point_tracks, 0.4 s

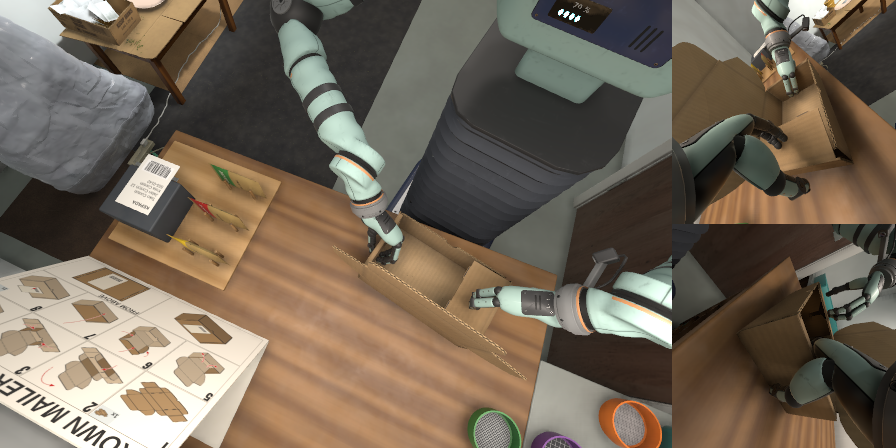R 83 57 664, -20 61 77, 79 56 -23, 6, tips 12 30 104, 18 48 104, 3 49 104. L 273 135 558, 4 34 94, 99 11 -8, 55, tips 12 -6 104, 18 -75 105, 4 -72 105. Base. Camera 662, -2 -34 -94
0: (397.2, 213.9, 0.572)
1: (371.2, 247.7, 0.667)
2: (381.8, 255.2, 0.661)
3: (0.012, 0.030, 0.104)
4: (0.018, 0.048, 0.104)
5: (0.003, 0.049, 0.104)
10: (534.1, 292.9, 0.445)
11: (519.8, 305.6, 0.555)
12: (473.9, 299.6, 0.561)
13: (0.012, -0.006, 0.104)
14: (0.018, -0.075, 0.105)
15: (0.004, -0.072, 0.105)
base: (0.000, 0.000, 0.000)

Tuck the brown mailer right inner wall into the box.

0: (395.2, 215.4, 0.581)
1: (370.8, 248.7, 0.676)
2: (378.9, 254.3, 0.672)
3: (0.014, 0.037, 0.101)
4: (0.017, 0.046, 0.104)
5: (0.004, 0.048, 0.104)
10: (553.5, 318.7, 0.459)
11: (501.9, 322.6, 0.577)
12: (471.6, 300.1, 0.563)
14: (0.018, -0.071, 0.106)
15: (0.004, -0.073, 0.105)
